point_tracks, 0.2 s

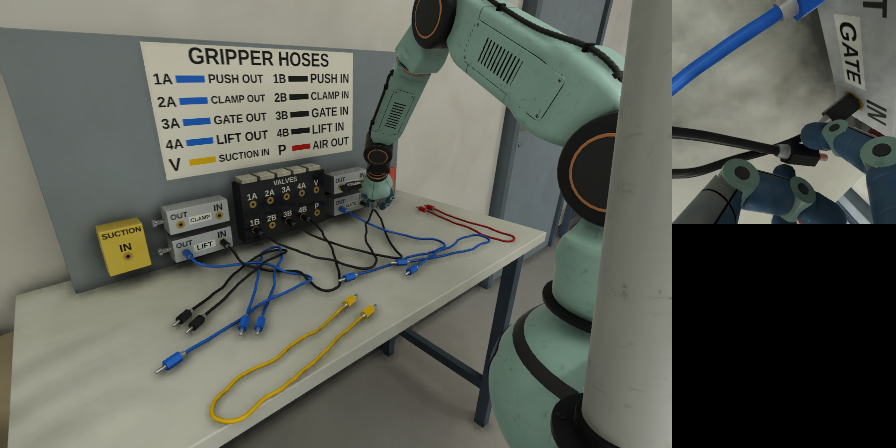R 120 -51 1088, 5 57 82, 31 -79 53, 33, tips 0 28 102, 20 11 146, -20 12 147. Base. Camera 413, -1 -93 -37
0: (375.5, 180.6, 0.989)
1: (371.6, 213.2, 1.074)
2: (375.8, 200.1, 1.102)
3: (0.000, 0.028, 0.102)
4: (0.020, 0.011, 0.146)
5: (-0.020, 0.012, 0.147)
base: (0.000, 0.000, 0.000)

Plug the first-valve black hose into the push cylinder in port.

0: (375.7, 180.6, 0.989)
1: (371.6, 213.3, 1.074)
2: (376.0, 200.0, 1.102)
4: (0.019, 0.011, 0.147)
5: (-0.020, 0.011, 0.146)
